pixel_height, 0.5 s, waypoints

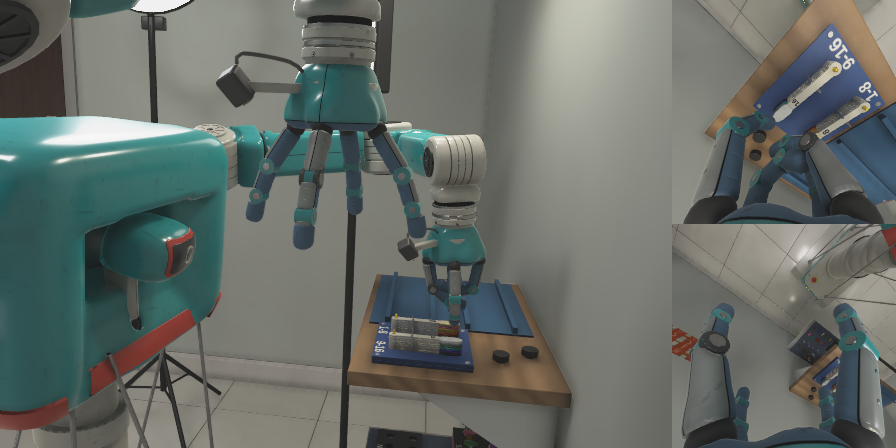R 0 98 484, 0 100 0, 29 0 96, 126, tips 0 -73 123, 72 0 123, 0 72 123, -72 0 123. L 176 287 772, 7 100 -1, -98 7 16, 0, tips 0 -11 107, 22 0 123, 0 16 78, -22 0 123. Base. Camera 355, 1 21 98, 100 -3 0

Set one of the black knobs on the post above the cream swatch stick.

R332216257 L529316057496500477500t500497498i500500500m500502501r500500500 B500500500
